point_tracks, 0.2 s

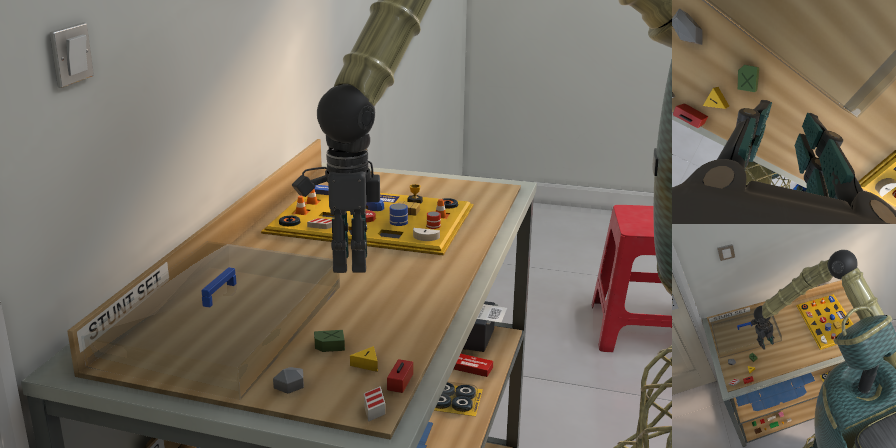R 22 48 1408, 3 92 38, 6 -38 92, 44. Camera 1512, -3 -92 -38
0: (347.1, 182.4, 1.362)
1: (348.2, 261.8, 1.379)
2: (350.0, 245.3, 1.437)

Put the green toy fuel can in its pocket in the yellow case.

0: (333.7, 204.0, 1.323)
1: (335.8, 285.5, 1.339)
2: (335.4, 267.7, 1.398)
